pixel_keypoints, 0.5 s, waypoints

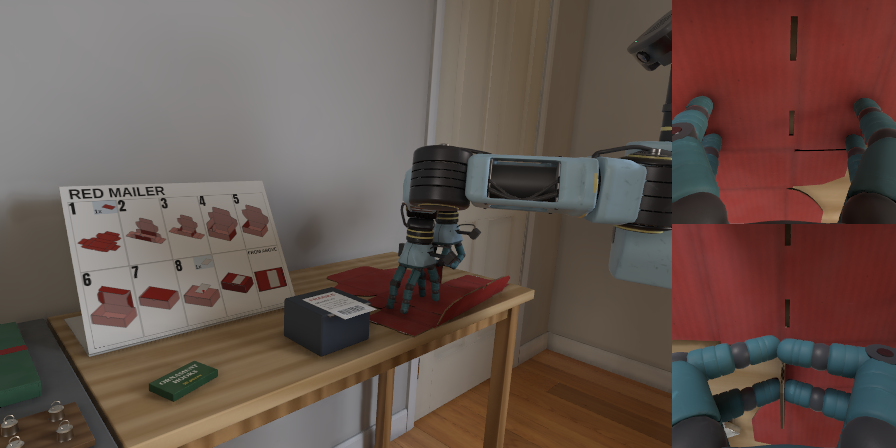R 289 129 1193, 1 99 13, -66 11 -74, 0, tips 19 -9 105, 19 4 100, -19 6 102, -19 -8 103. L 177 172 1030, -6 99 15, -67 7 -74, 112, tips 18 65 131, 19 -66 131, -19 -66 131, -19 66 131. Base. Camera 361, 4 -98 -18

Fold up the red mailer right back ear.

R609504500609570500606573500t500507497i500494499m500490497r500510494 L582540504561624504590612496t500500500i500510504m500502502r500500500 B500500500
